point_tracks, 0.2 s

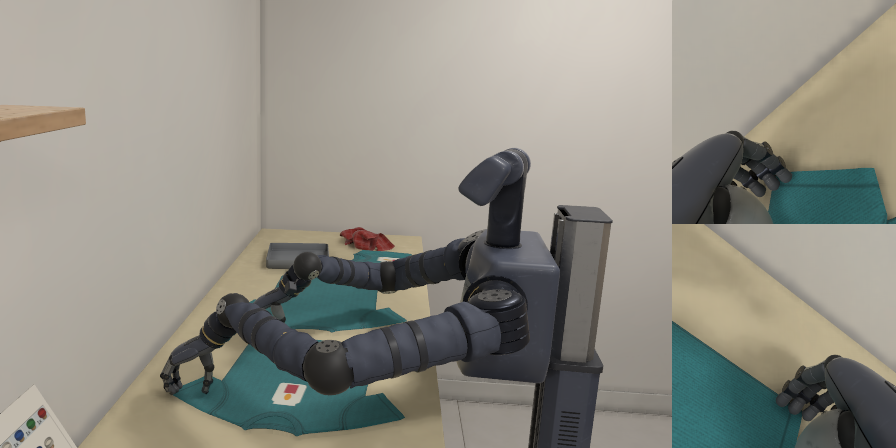R -184 293 1714, -3 97 24, -98 -7 16, 48, tips 15 15 124, 21 78 126, 4 79 125, -12 79 122, -27 81 109. L -320 359 1438, -3 97 24, 98 7 -16, 48, tips 15 -15 124, 21 -78 125, 4 -79 125, -12 -79 122, -27 -81 109. Base. Camera 726, 3 -97 -24
0: (265.5, 291.0, 1.685)
1: (277.8, 335.2, 1.709)
2: (252.9, 332.6, 1.720)
3: (0.015, 0.015, 0.124)
4: (0.021, 0.078, 0.126)
5: (0.004, 0.079, 0.125)
6: (-0.012, 0.079, 0.122)
7: (-0.027, 0.081, 0.109)
10: (189.2, 334.8, 1.409)
11: (205.0, 386.8, 1.433)
12: (176.0, 383.3, 1.444)
13: (0.015, -0.015, 0.124)
14: (0.021, -0.078, 0.125)
15: (0.004, -0.079, 0.125)
16: (-0.012, -0.079, 0.122)
17: (-0.027, -0.081, 0.109)
base: (0.000, 0.000, 0.000)

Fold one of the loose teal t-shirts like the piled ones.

0: (265.4, 292.1, 1.687)
1: (277.8, 336.3, 1.710)
2: (252.9, 333.7, 1.721)
10: (189.1, 336.1, 1.410)
11: (205.0, 388.1, 1.433)
12: (175.9, 384.6, 1.444)
14: (0.021, -0.078, 0.126)
15: (0.004, -0.078, 0.125)
